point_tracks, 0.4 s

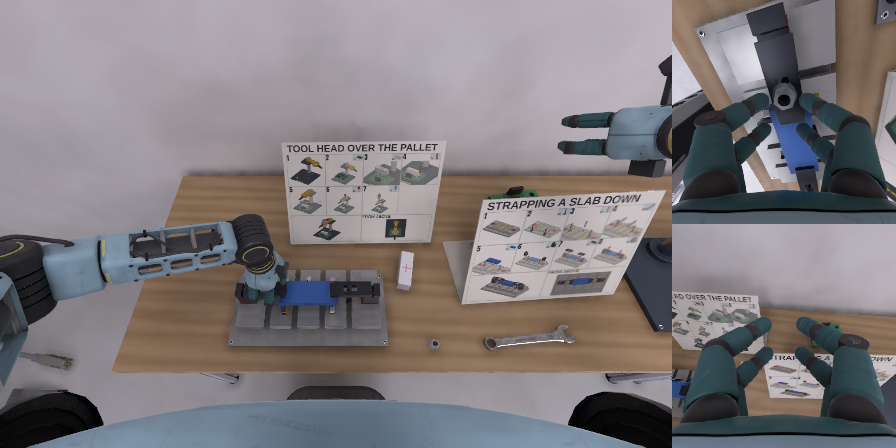R 389 -144 471, -7 -29 95, 100 -7 5, 24, tips 19 -20 131, 19 20 131, -19 20 131, -19 -20 131. L -151 150 701, -1 56 83, 24 -80 55, 29, tips 19 23 131, 19 -23 131, -19 -22 131, -19 22 131. Base. Head 0 57. Camera 1587, 0 -54 -84
0: (665.8, 132.2, 0.357)
1: (567.0, 132.7, 0.470)
2: (593.5, 131.1, 0.472)
3: (0.019, -0.020, 0.131)
4: (0.019, 0.020, 0.131)
5: (-0.019, 0.020, 0.131)
6: (-0.019, -0.020, 0.131)
10: (261.2, 263.8, 0.601)
11: (274.7, 277.1, 0.714)
12: (267.2, 296.3, 0.687)
13: (0.019, 0.023, 0.131)
14: (0.019, -0.023, 0.131)
15: (-0.019, -0.022, 0.131)
16: (-0.019, 0.022, 0.131)
base: (0.000, 0.000, 0.000)
head: (-0.001, 0.999)

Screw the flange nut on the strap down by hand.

0: (665.5, 132.2, 0.357)
1: (566.9, 132.7, 0.470)
2: (593.3, 131.0, 0.472)
6: (-0.019, -0.021, 0.131)
10: (258.6, 255.8, 0.612)
11: (263.9, 272.3, 0.721)
12: (275.9, 286.3, 0.701)
14: (0.019, -0.022, 0.131)
base: (0.000, 0.000, 0.001)
